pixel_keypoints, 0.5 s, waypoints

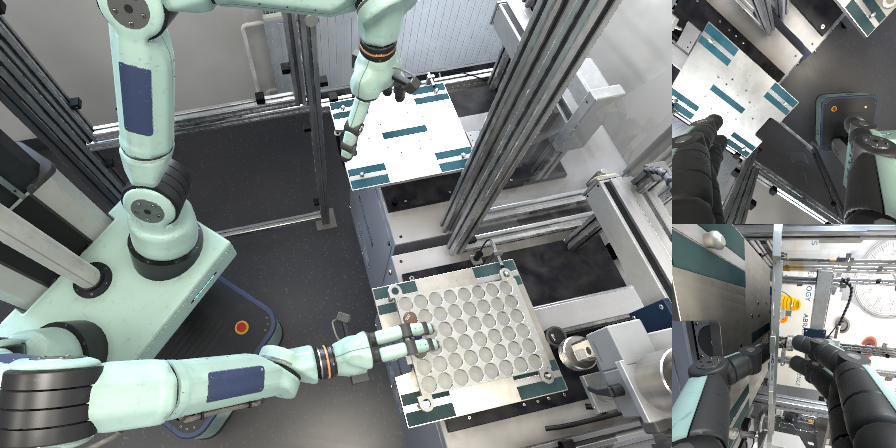R 166 224 831, 97 -14 21, 12 -46 -88, 23, tips 0 -27 177, 15 19 178, -15 19 178. L 72 -208 872, 2 44 90, -54 76 -36, 152, tips 0 92 177, 15 -91 178, -15 -91 178. Camera 913, -2 -44 -90

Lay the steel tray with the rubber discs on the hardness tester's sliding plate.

R507702529565684514568681532t500508498i500500500m500501500 L538278500
